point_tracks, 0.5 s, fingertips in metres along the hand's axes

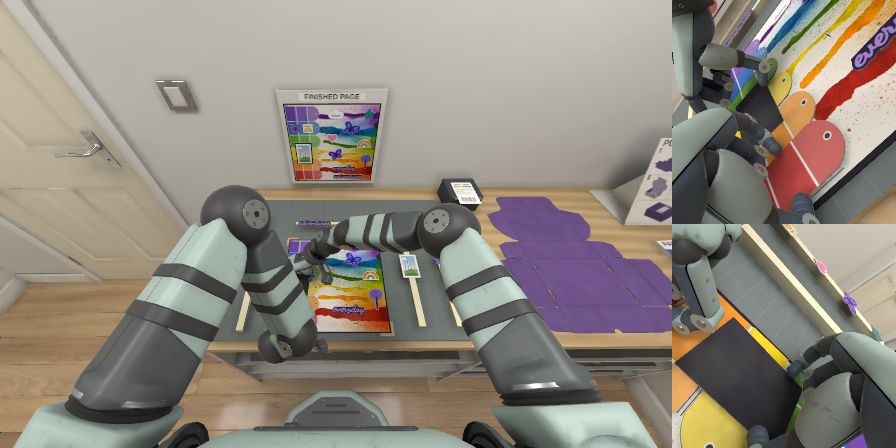R -110 168 727, 1 69 72, -100 -4 5, 35, tips 14 7 95, 12 70 94, 5 37 52, -8 36 47. L -101 263 652, 1 65 76, 4 76 -65, 26, tips 13 -13 91, 13 -66 92, 5 -38 53, -9 -36 47. Base. Head 0 50. Camera 681, 0 -64 -77
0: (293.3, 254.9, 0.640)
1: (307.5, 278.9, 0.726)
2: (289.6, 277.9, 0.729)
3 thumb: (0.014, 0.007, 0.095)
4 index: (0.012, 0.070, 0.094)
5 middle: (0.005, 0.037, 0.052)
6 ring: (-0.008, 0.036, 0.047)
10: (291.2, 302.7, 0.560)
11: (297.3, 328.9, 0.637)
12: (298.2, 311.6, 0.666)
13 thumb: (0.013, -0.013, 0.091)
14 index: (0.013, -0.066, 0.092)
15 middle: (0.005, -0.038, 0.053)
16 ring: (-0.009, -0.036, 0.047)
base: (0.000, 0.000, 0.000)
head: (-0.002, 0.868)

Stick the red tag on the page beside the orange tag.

0: (293.1, 254.8, 0.636)
1: (308.1, 278.7, 0.722)
2: (289.1, 277.7, 0.725)
3 thumb: (0.014, 0.004, 0.097)
4 index: (0.012, 0.073, 0.097)
5 middle: (0.005, 0.037, 0.054)
6 ring: (-0.008, 0.035, 0.048)
10: (290.9, 302.6, 0.560)
11: (297.0, 329.7, 0.635)
12: (298.1, 311.5, 0.666)
13 thumb: (0.013, -0.011, 0.091)
14 index: (0.013, -0.068, 0.092)
